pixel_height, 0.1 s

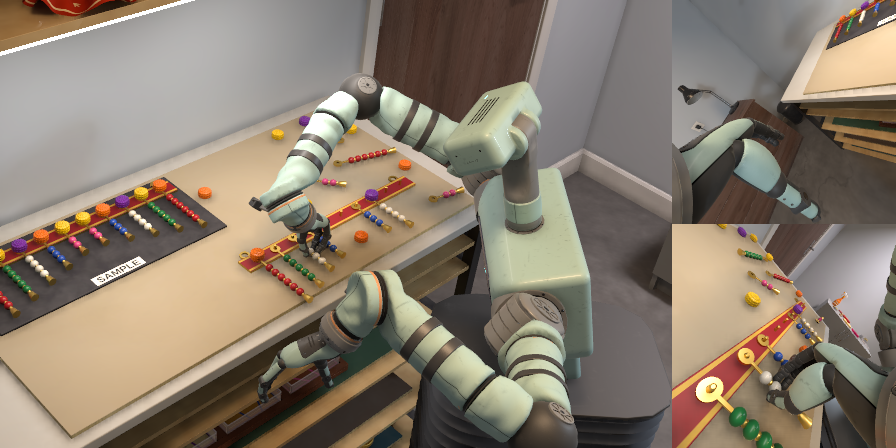R 57 1199 1460, 1 100 0, 70 0 71, 10, tips 14 27 104, 18 50 105, 4 50 105. L 35 1046 950, 0 100 0, 96 0 27, 81, tips 13 10 103, 18 -89 104, 3 -90 105. Base. Camera 1227, 5 61 79, 100 -9 0

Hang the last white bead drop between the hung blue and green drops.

R310250025500500500490t501515495i499490497m500493497 L296386181 B500500500
